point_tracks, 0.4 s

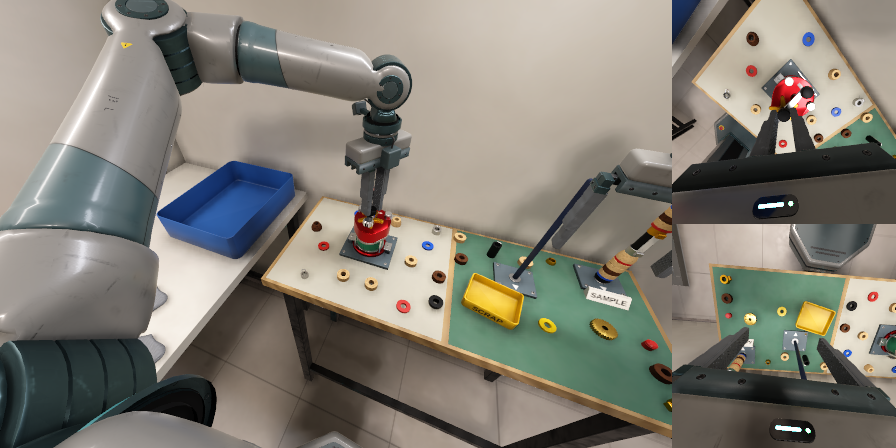R 456 49 429, 0 74 68, -90 -30 33, 128. L 83 -40 594, 0 74 68, 83 -38 41, 23. Base. Camera 1320, 0 -74 -68
0: (670.8, 193.8, 0.348)
1: (665.6, 267.9, 0.405)
2: (555.3, 238.2, 0.453)
10: (376.4, 158.8, 0.513)
11: (377.8, 202.4, 0.603)
12: (363.4, 209.0, 0.585)
base: (0.000, 0.000, 0.000)

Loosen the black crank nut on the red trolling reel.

0: (670.5, 193.9, 0.348)
1: (665.6, 268.0, 0.405)
2: (555.2, 238.4, 0.453)
10: (376.6, 159.0, 0.512)
11: (372.2, 203.4, 0.600)
12: (369.8, 208.5, 0.586)
